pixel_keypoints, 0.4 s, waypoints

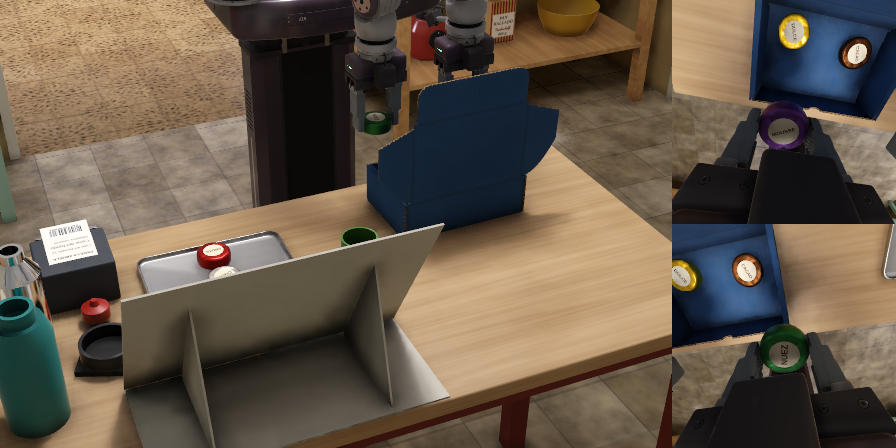R 69 -183 1750, 2 84 54, -92 23 -33, 55. L 227 -221 1807, 2 85 53, -92 22 -31, 55. Base. Camera 963, -2 -84 -54

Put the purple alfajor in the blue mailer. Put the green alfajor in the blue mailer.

R539248500556338500521349501 L630294512610389512644378511 B500500500
